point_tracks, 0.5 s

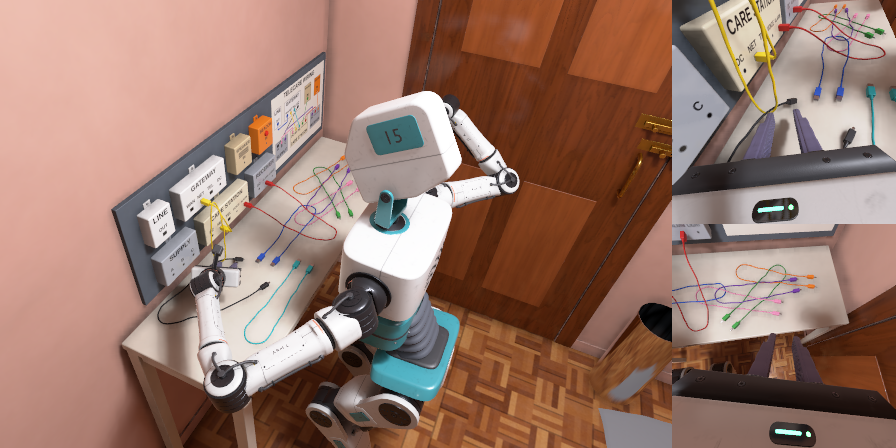R 237 -258 1663, -43 42 80, 65 -47 60, 31. L -335 131 1436, -2 -10 100, 100 7 2, 35. Base. Camera 1117, 6 -75 -66
0: (421.0, 131.3, 1.567)
1: (397.4, 153.3, 1.647)
2: (405.4, 148.0, 1.678)
10: (217.2, 273.6, 1.317)
11: (235.2, 266.2, 1.437)
12: (217.4, 265.0, 1.436)
base: (0.000, 0.000, 0.000)

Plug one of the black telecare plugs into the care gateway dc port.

0: (421.0, 131.3, 1.567)
1: (397.4, 153.3, 1.648)
2: (405.4, 148.0, 1.678)
10: (217.4, 274.5, 1.341)
11: (237.3, 265.5, 1.459)
12: (220.0, 263.6, 1.461)
